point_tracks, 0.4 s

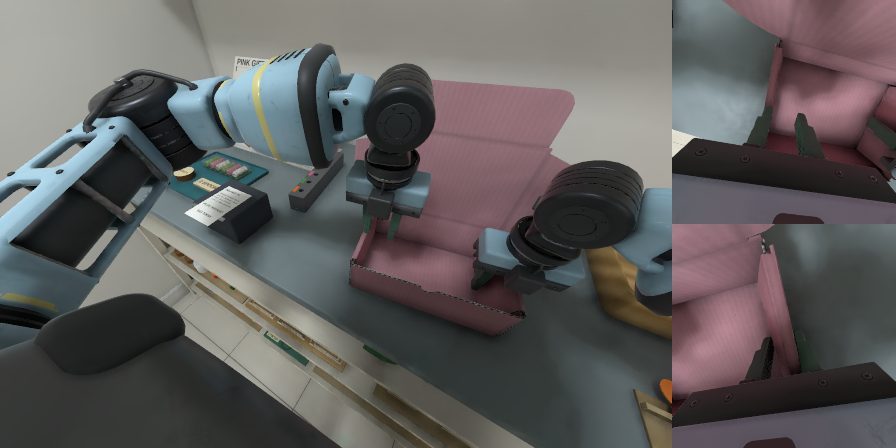R 271 110 395, 6 63 78, 93 25 -27, 31. L 78 8 403, 5 63 77, 93 26 -27, 32. Base. Head 27 43. Camera 375, 0 -73 -68
0: (531.1, 248.8, 0.302)
1: (473.0, 280.7, 0.402)
2: (505.0, 290.2, 0.388)
10: (387.7, 174.1, 0.310)
11: (393.2, 231.6, 0.396)
12: (364.6, 223.9, 0.410)
base: (0.000, 0.000, 0.000)
head: (0.479, 0.755)

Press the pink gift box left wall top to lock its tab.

0: (529.2, 241.6, 0.300)
1: (480.4, 278.4, 0.397)
2: (504.6, 284.3, 0.386)
10: (386.0, 184.4, 0.323)
11: (391.4, 238.4, 0.408)
12: (363.9, 230.6, 0.422)
